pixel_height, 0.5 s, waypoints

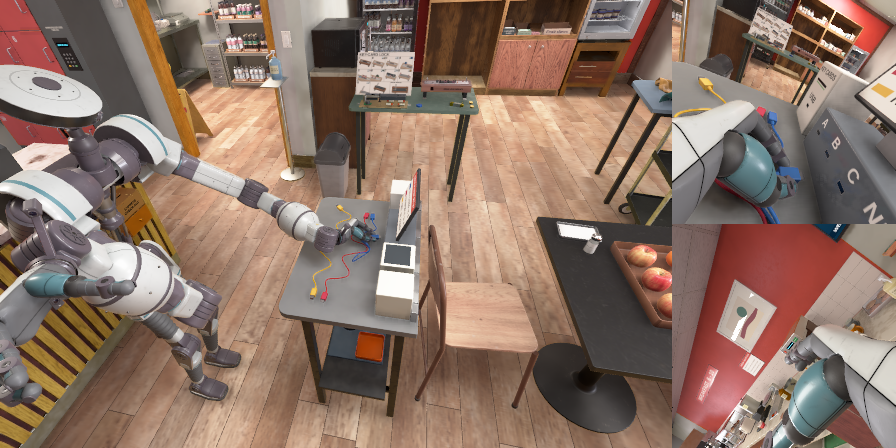R -345 352 232, 94 -3 -33, -33 -5 -94, 119, tips 21 -14 152, 30 130 154, 6 130 155. L 101 1003 1084, 83 56 3, 4 0 -100, 4, tips 22 -40 154, 24 -74 156, 8 -54 87. Base. Camera 1023, -4 65 76, 100 6 0

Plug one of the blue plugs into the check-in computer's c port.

R075328671t500500500i500500500m500500500 L368230073497517499496t500490497i501509497m500500494 B500500500
